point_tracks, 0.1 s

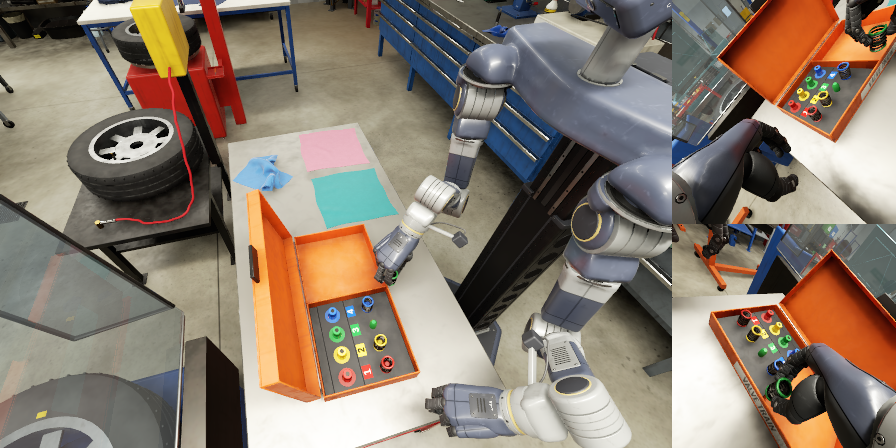R 143 132 780, 1 63 78, -77 50 -40, 21, tips 15 26 124, 24 62 126, 6 64 125, -10 43 56, -22 42 51. L 222 350 581, 1 64 77, 98 13 -12, 33, tips 15 -23 125, 23 -71 126, 7 -71 125, -10 -40 66, -22 -39 60. Base. Camera 817, -1 -63 -77
0: (397.7, 248.1, 0.687)
1: (396.3, 270.0, 0.788)
2: (385.1, 279.3, 0.772)
3: (0.015, 0.026, 0.124)
4: (0.024, 0.062, 0.126)
5: (0.006, 0.064, 0.125)
6: (-0.010, 0.043, 0.056)
7: (-0.022, 0.042, 0.051)
10: (472.4, 393.7, 0.488)
11: (465.8, 409.3, 0.578)
12: (437.1, 403.7, 0.584)
13: (0.015, -0.023, 0.125)
14: (0.023, -0.071, 0.126)
15: (0.007, -0.071, 0.125)
16: (-0.010, -0.040, 0.066)
17: (-0.022, -0.039, 0.060)
base: (0.000, 0.000, 0.000)

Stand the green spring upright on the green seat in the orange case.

0: (391.8, 263.6, 0.665)
1: (388.6, 286.4, 0.762)
2: (381.0, 292.5, 0.752)
3: (0.017, 0.044, 0.119)
4: (0.022, 0.052, 0.123)
5: (0.006, 0.056, 0.122)
6: (-0.010, 0.044, 0.055)
7: (-0.021, 0.042, 0.051)
10: (472.4, 393.7, 0.488)
11: (465.7, 409.2, 0.578)
12: (437.1, 403.6, 0.584)
17: (-0.021, -0.039, 0.060)
